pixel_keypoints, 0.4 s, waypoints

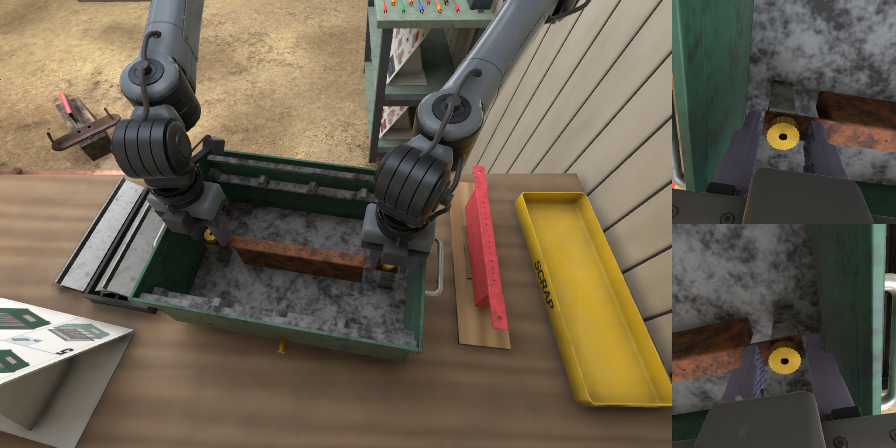R -218 16 587, 1 51 86, -98 -17 11, 38. L 88 60 558, 1 51 86, -98 -17 12, 38. Base. Camera 640, -1 -51 -86

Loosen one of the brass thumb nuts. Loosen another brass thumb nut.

R348452504382531488369496519 L562497504541534520562574486
